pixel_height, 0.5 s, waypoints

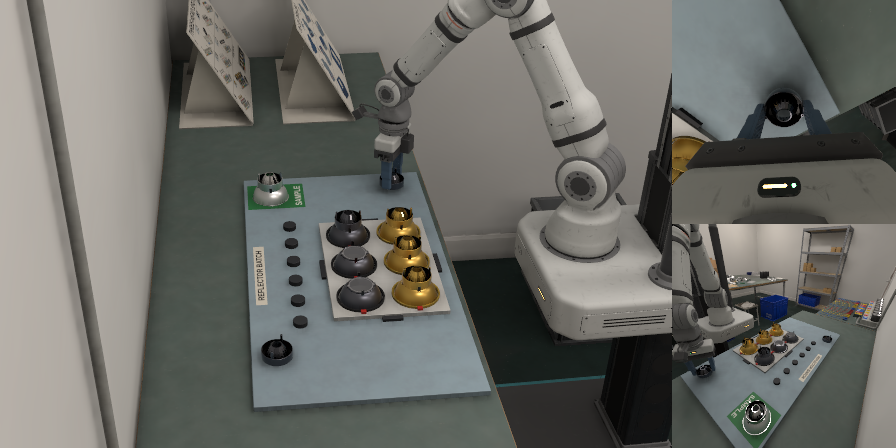R 129 1127 1931, 0 100 -1, 42 0 91, 54. Base. Camera 1166, 0 54 84, 100 0 0

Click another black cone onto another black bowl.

R382179092501537500490 B500500500
